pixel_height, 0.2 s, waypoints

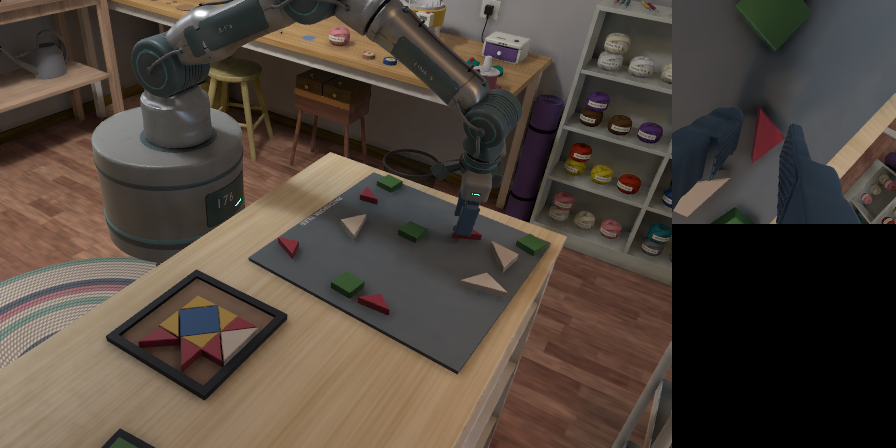R 294 616 953, 4 96 29, 15 -29 94, 34. Base. Camera 676, 4 57 82, 100 -6 0

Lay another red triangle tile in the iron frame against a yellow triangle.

R468212057500488499500 B500500500
